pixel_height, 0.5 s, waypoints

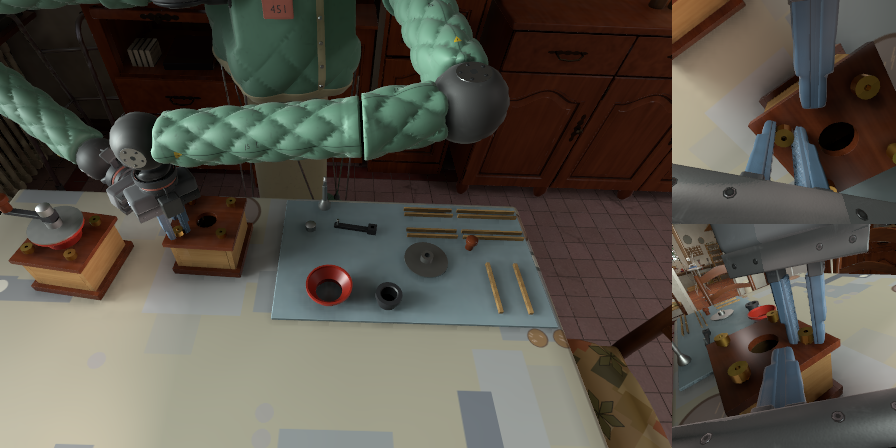R -307 604 553, 82 19 -54, -54 0 -84, 0. L -287 601 507, 0 100 0, 79 0 62, 19. Base. Camera 716, 2 75 66, 100 -3 0

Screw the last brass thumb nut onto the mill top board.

R173215101503500503501 L177228115501587500490 B500500500
